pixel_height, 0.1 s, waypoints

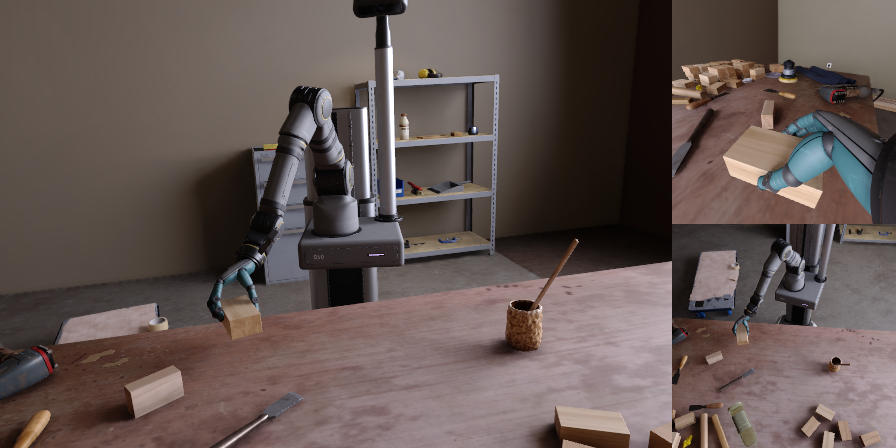R -218 385 870, 26 73 -63, -92 0 -38, 55, tips 13 4 105, 17 71 106, 3 72 105. Camera 477, -1 24 97, 100 6 0

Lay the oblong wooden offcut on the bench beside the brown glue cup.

R310303092500486500485t501517499i500489499m500494499
